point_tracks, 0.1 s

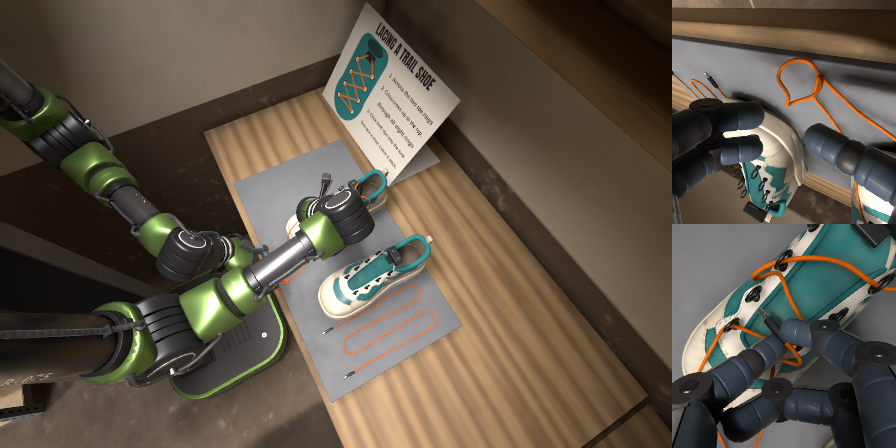R -26 -23 768, 10 0 99, 98 14 -10, 0, tips 0 -7 144, 12 6 145, -12 -21 97. L -143 129 749, 64 53 56, -10 -66 75, 23, tips 0 21 129, 12 -20 131, -12 -20 131. Base. Camera 800, 0 -41 -91
0: (316.7, 212.3, 0.649)
1: (320.6, 213.3, 0.769)
2: (328.5, 214.4, 0.767)
3: (0.000, -0.007, 0.144)
4: (0.012, 0.006, 0.145)
5: (-0.012, -0.021, 0.097)
10: (234.5, 252.6, 0.682)
11: (275.8, 269.5, 0.765)
12: (275.0, 283.7, 0.733)
13: (0.000, 0.021, 0.129)
14: (0.012, -0.020, 0.131)
15: (-0.012, -0.020, 0.131)
base: (0.000, 0.000, 0.000)

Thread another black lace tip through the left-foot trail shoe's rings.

0: (316.7, 212.2, 0.649)
1: (320.5, 213.3, 0.769)
2: (328.5, 214.4, 0.767)
3: (0.000, -0.002, 0.142)
4: (0.012, -0.003, 0.141)
5: (-0.012, -0.022, 0.097)
10: (229.4, 242.7, 0.677)
11: (270.1, 263.5, 0.758)
12: (271.3, 274.2, 0.726)
13: (0.000, 0.020, 0.128)
14: (0.012, -0.019, 0.130)
15: (-0.012, -0.019, 0.130)
